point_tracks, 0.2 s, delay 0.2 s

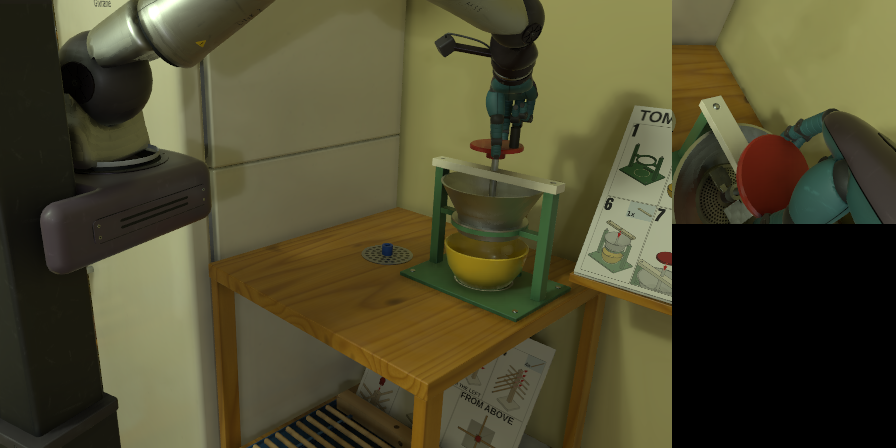R 275 -136 1064, 1 93 36, 28 -35 89, 82, tips 15 0 125, 23 97 127, 6 96 125, -10 43 57, -21 42 52. Base. Camera 483, 1 -94 -33
0: (502.6, 70.6, 1.021)
1: (495.1, 150.1, 1.019)
2: (498.2, 135.9, 1.110)
3: (0.015, 0.000, 0.125)
4: (0.023, 0.097, 0.127)
5: (0.006, 0.096, 0.125)
6: (-0.010, 0.043, 0.057)
7: (-0.021, 0.042, 0.052)
base: (0.000, 0.000, 0.000)

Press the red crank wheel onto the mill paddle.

0: (500.5, 80.7, 1.025)
1: (493.1, 158.7, 1.029)
2: (495.9, 146.1, 1.107)
3: (0.018, 0.050, 0.117)
4: (0.023, 0.077, 0.129)
5: (0.005, 0.071, 0.122)
6: (-0.011, 0.043, 0.056)
7: (-0.021, 0.042, 0.051)
